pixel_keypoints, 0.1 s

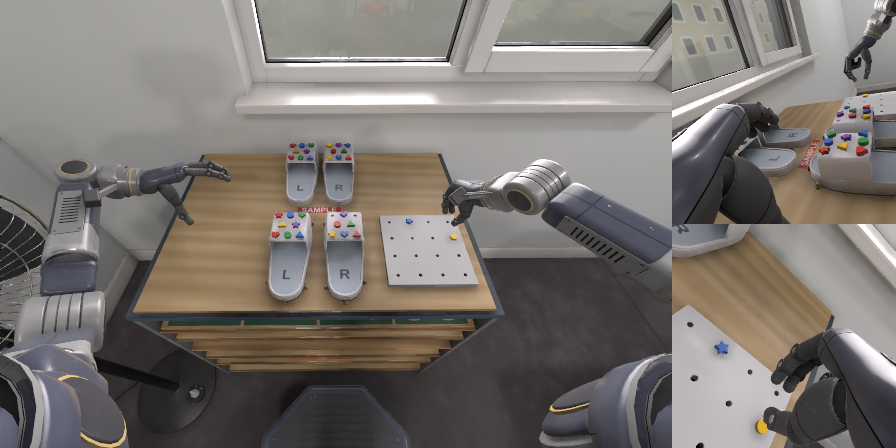R 285 -22 656, 0 60 80, -12 -79 60, 23, tips 15 28 125, 24 65 126, 6 65 126, -9 40 66, -22 39 59. L -298 -56 633, 65 53 55, -67 73 10, 96, tips 15 23 117, 21 -116 118, 4 -117 119, -12 -117 115, -28 -114 95. Base. Head 0 52. Camera 622, 0 -61 -79

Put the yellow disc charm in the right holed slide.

R643448534625508529620488528t500500500i500500500m500500500r500500500l500500500 L322415501359489500388438501t500500500i500499499m500500500r500500500l500500500
